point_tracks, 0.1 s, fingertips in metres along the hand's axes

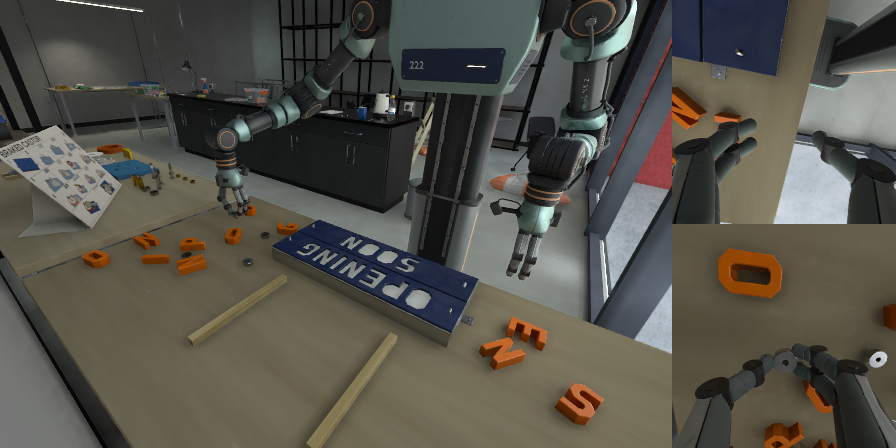R -329 -40 984, 1 90 44, 90 18 -39, 18, tips 0 -18 145, 12 16 146, -12 17 147. L 399 84 666, -2 88 47, 48 -40 78, 60, tips 0 39 146, 12 -38 146, -12 -38 147. Base. Camera 479, 3 -89 -46
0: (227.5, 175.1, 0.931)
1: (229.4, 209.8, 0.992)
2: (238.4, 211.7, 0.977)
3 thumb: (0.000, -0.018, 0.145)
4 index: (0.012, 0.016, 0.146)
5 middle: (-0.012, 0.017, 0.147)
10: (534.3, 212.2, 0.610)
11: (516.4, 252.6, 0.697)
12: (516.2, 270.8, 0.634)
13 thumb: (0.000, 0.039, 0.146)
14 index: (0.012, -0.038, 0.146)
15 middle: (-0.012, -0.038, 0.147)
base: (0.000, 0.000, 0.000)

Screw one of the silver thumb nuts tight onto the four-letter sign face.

0: (232.4, 161.9, 0.902)
1: (236.0, 198.8, 0.960)
2: (242.3, 199.6, 0.953)
3 thumb: (0.000, -0.008, 0.141)
4 index: (0.012, 0.008, 0.143)
5 middle: (-0.012, 0.009, 0.144)
10: (534.5, 212.0, 0.610)
11: (516.5, 252.5, 0.697)
12: (516.3, 270.7, 0.635)
14 index: (0.012, -0.038, 0.147)
15 middle: (-0.012, -0.037, 0.147)
